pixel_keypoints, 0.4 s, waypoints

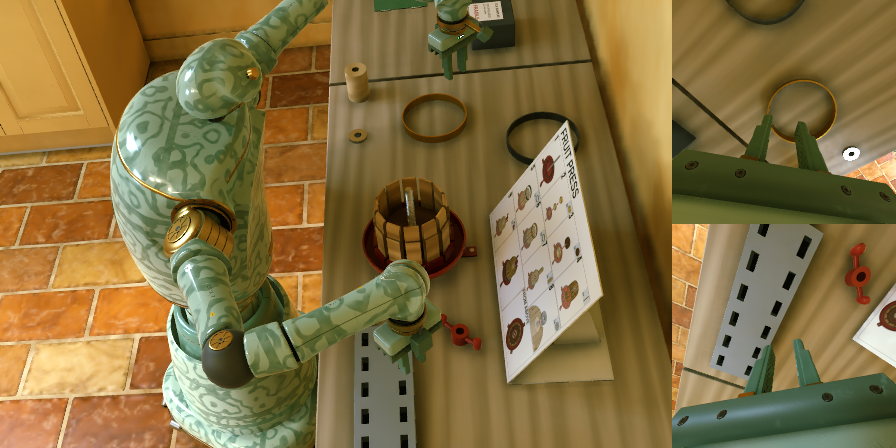R 133 237 1580, 14 66 74, 79 -53 32, 25. L 273 -353 2083, 13 66 74, -79 52 -32, 30. Base. Camera 1489, -13 -66 -74

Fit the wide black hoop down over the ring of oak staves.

R569642500 L635227494637302490636280498
